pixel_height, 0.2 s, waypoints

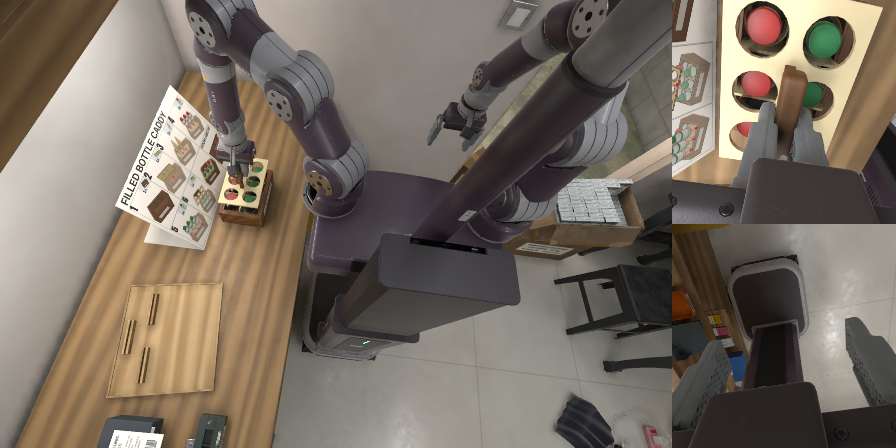R 406 685 595, 0 100 0, 99 0 -11, 94. L -188 832 549, 0 100 0, 100 0 -9, 15. Base. Camera 1019, 11 90 42, 99 -12 0

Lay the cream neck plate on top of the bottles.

R447141333 L241171183500502500485 B501500499
